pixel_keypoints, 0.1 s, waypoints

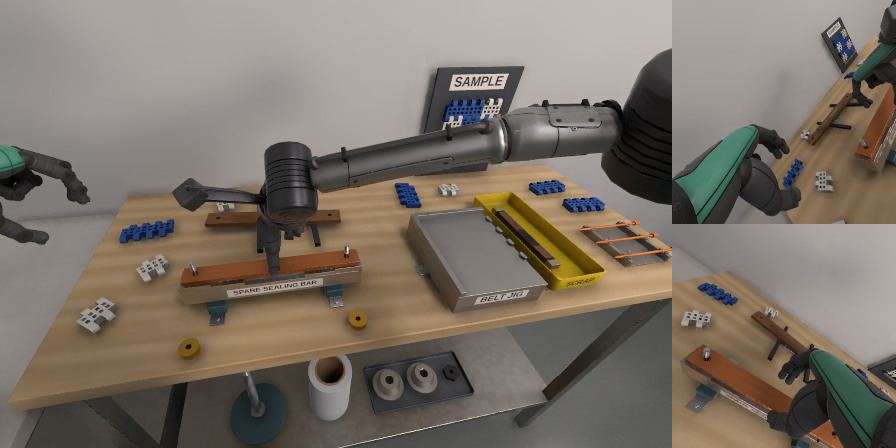R -104 49 504, -12 79 60, -19 -61 77, 46, tips 15 16 124, 23 77 125, 6 77 125, -10 40 58, -21 38 55. L -367 -13 403, 9 52 85, -31 82 -48, 50, tips 15 -14 124, 24 -79 125, 6 -80 126, -10 -40 66, -21 -39 59. Base. Head -12 31. Camera 1300, 3 -78 -63

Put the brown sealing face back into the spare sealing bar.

R437424504439544493437498513t500493500i500507500m500506500r500500504l500501503 L130384503203515504241455500t500500500i500500500m500500500r500500500l500500500 B500500500 E502501
